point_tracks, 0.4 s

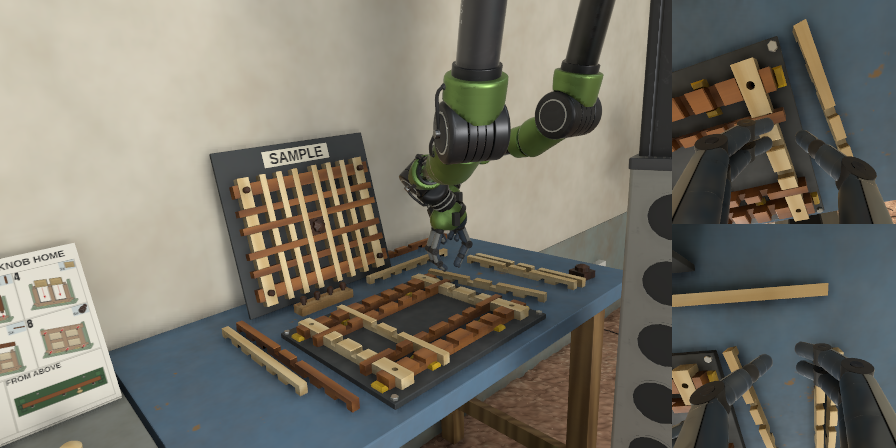R 318 36 1374, 8 96 25, 78 -22 58, 24, tips 0 -21 145, 12 20 146, -12 20 147. L 278 94 1195, 7 97 25, 96 -14 25, 24, tips 0 21 146, 12 -20 147, -12 -20 147. Base. Camera 494, -8 -96 -25
0: (446.7, 194.1, 1.343)
1: (442.6, 237.6, 1.361)
2: (452.8, 233.9, 1.387)
3: (0.000, -0.021, 0.145)
4: (0.012, 0.020, 0.146)
5: (-0.012, 0.020, 0.147)
10: (447.6, 213.9, 1.165)
11: (456.4, 260.0, 1.200)
12: (440.4, 262.8, 1.189)
13: (0.000, 0.021, 0.146)
14: (0.012, -0.020, 0.147)
15: (-0.012, -0.020, 0.147)
base: (0.000, 0.000, 0.000)

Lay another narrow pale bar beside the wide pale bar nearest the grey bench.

0: (446.7, 194.1, 1.343)
1: (442.6, 237.6, 1.361)
2: (452.7, 233.9, 1.387)
5: (-0.012, 0.020, 0.146)
10: (471.3, 212.9, 1.176)
11: (477.1, 257.7, 1.219)
12: (466.1, 262.2, 1.194)
14: (0.012, -0.020, 0.146)
15: (-0.012, -0.019, 0.146)
base: (0.000, 0.000, 0.001)
